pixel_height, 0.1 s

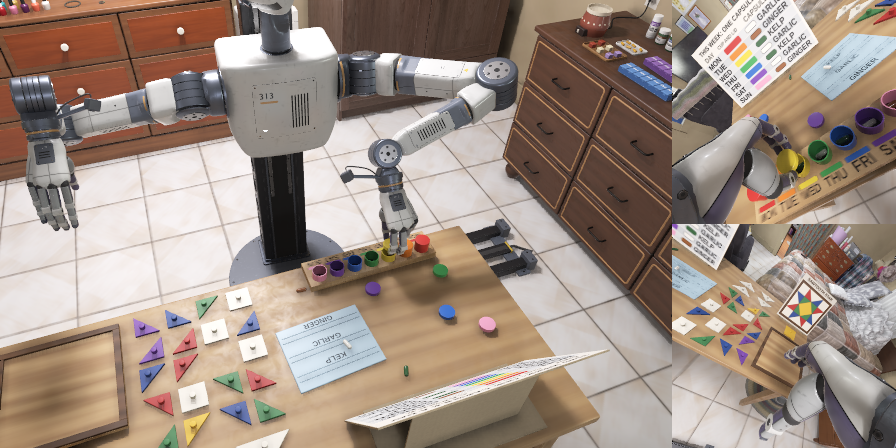R -532 747 798, 0 100 0, 27 0 -96, 96, tips 15 -12 123, 21 106 124, 4 106 125, -13 107 122, -28 104 102. L 145 952 886, 0 100 -1, -34 1 94, 29, tips 15 -25 124, 24 -69 125, 6 -69 125, -10 -43 56, -22 -42 51. Base. Camera 1025, 1 71 71, 100 -1 0

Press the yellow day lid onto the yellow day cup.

R072203278 L389243069500500500485t502479493i499511497m500511496r500500500l501501501 B500500500
